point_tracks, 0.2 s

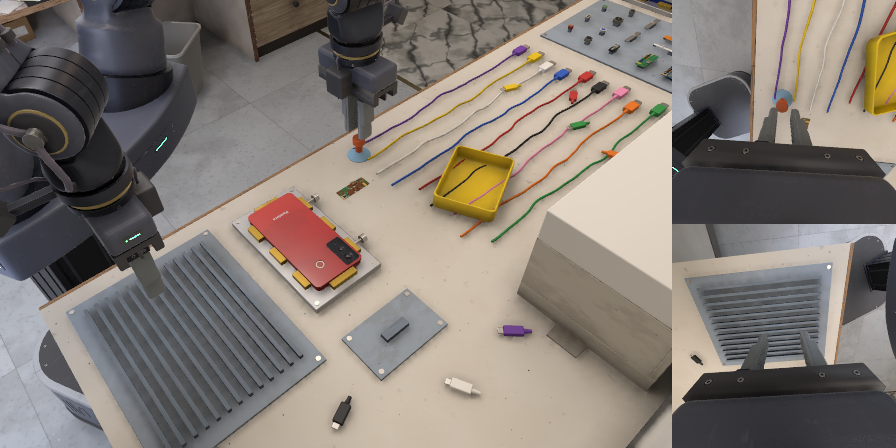R -215 51 597, 4 66 75, -64 -56 53, 46. L 33 -148 814, 5 66 75, 68 52 -51, 18. Camera 1372, -5 -66 -75
0: (101.5, 193.1, 0.507)
1: (154.8, 287.7, 0.579)
2: (128.5, 251.7, 0.614)
10: (355.6, 54.3, 0.725)
11: (366.1, 130.9, 0.804)
12: (348.2, 120.0, 0.824)

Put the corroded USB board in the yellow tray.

0: (101.5, 193.0, 0.507)
1: (154.8, 287.7, 0.579)
2: (128.4, 251.7, 0.614)
10: (355.2, 58.3, 0.717)
11: (366.0, 133.3, 0.800)
12: (347.3, 125.9, 0.814)
